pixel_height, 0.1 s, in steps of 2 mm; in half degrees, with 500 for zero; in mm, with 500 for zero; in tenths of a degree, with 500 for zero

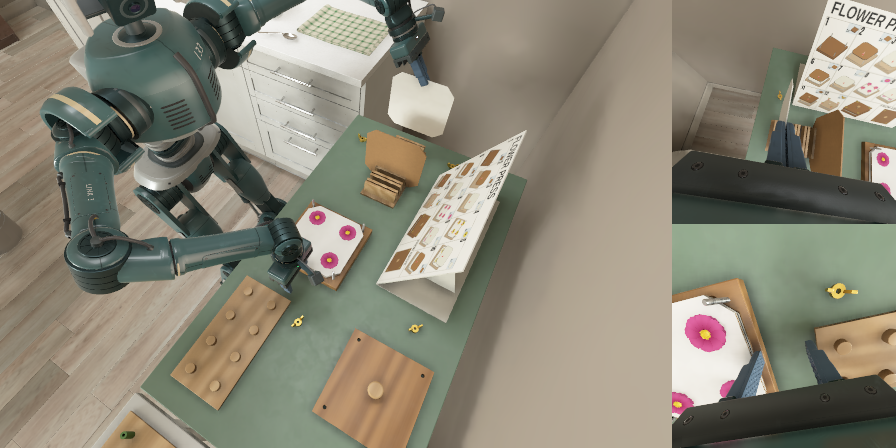R -109 799 333, 0 100 0, -50 0 -87, 58. L 224 566 785, 50 82 -27, -51 2 -86, 1. Base. Camera 1680, -1 85 52, 100 1 0

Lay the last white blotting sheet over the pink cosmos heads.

R295276441500500500500 L428061583500500500499 B500500500
